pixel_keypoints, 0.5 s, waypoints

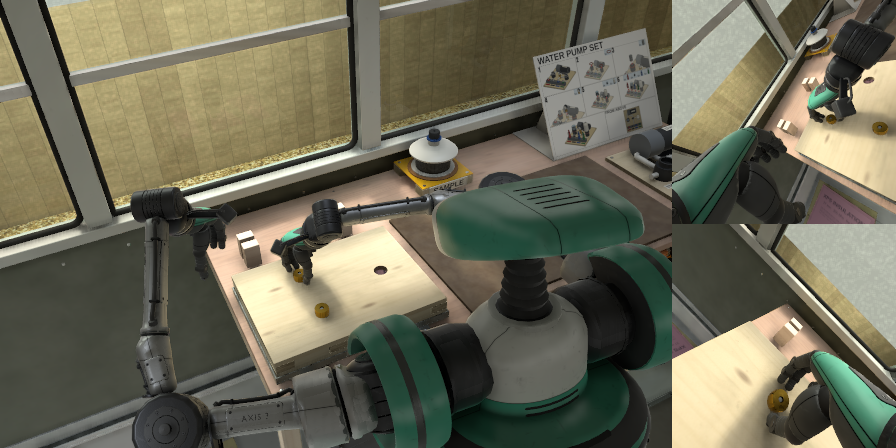R -80 105 1327, 6 79 61, -59 -46 66, 40, tips 16 19 124, 24 75 125, 6 73 125, -10 40 62, -22 40 56. L -231 62 1133, 6 79 61, -16 61 -78, 70, tips 15 -4 124, 21 -89 126, 4 -90 125, -13 -90 122, -28 -92 108. Base. Camera 950, -6 -79 -60

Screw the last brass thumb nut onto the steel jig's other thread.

R457505500474569514451570487t500507499i500494500m500497500r500500503l501499503 L363470500368574498384524502t500501499i500500500m500500500r500500500l500499499 B500500500
